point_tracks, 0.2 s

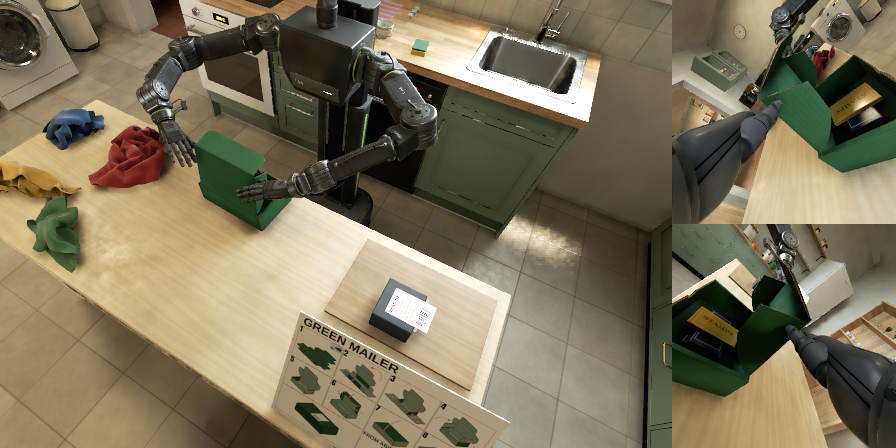R -469 -202 1101, 2 81 58, 61 45 -65, 25, tips 46 87 63, 22 121 81, 3 129 86, -15 121 82, -33 104 71. L -189 -54 1011, -36 61 70, 92 35 16, 24, tips 47 -87 62, 22 -119 84, 3 -129 86, -15 -121 82, -34 -102 74. Base. Camera 1769, 5 -59 -81
0: (172.3, 119.6, 1.031)
1: (181.0, 155.3, 1.116)
2: (185.9, 160.1, 1.086)
3: (0.046, 0.087, 0.063)
4: (0.022, 0.121, 0.081)
5: (0.003, 0.129, 0.086)
6: (-0.015, 0.121, 0.082)
7: (-0.033, 0.104, 0.071)
10: (278.8, 173.8, 0.926)
11: (275.7, 206.6, 1.014)
12: (261.0, 201.0, 1.007)
13: (0.047, -0.087, 0.062)
14: (0.022, -0.119, 0.084)
15: (0.003, -0.129, 0.086)
16: (-0.015, -0.121, 0.082)
17: (-0.034, -0.102, 0.074)
base: (0.000, 0.000, 0.000)

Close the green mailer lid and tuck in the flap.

0: (184.1, 117.6, 1.062)
1: (186.3, 154.8, 1.132)
2: (191.6, 158.7, 1.102)
3: (0.046, 0.087, 0.062)
4: (0.023, 0.122, 0.080)
6: (-0.015, 0.122, 0.082)
7: (-0.033, 0.105, 0.070)
10: (287.5, 169.2, 0.959)
11: (279.4, 204.7, 1.032)
12: (265.4, 198.1, 1.024)
13: (0.047, -0.088, 0.062)
14: (0.023, -0.121, 0.081)
17: (-0.034, -0.103, 0.071)
